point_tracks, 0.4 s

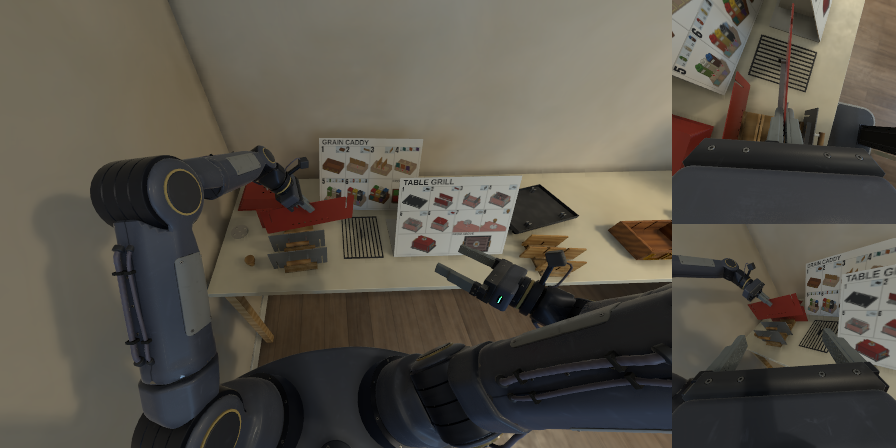R 262 78 526, -68 -40 62, 73 -26 63, 110. L -85 -53 763, 50 44 74, 25 75 -61, 2. Base. Camera 789, 0 -63 -77
0: (515.5, 289.2, 0.451)
1: (439.8, 269.7, 0.485)
2: (464.7, 248.6, 0.567)
10: (284.0, 185.5, 0.674)
11: (309.3, 208.9, 0.756)
12: (308.1, 204.0, 0.770)
base: (0.000, 0.000, 0.000)

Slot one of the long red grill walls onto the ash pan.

0: (515.7, 289.4, 0.451)
1: (440.0, 269.8, 0.485)
2: (464.9, 248.6, 0.567)
10: (307.9, 196.7, 0.613)
11: (332.4, 219.3, 0.699)
12: (330.2, 214.5, 0.711)
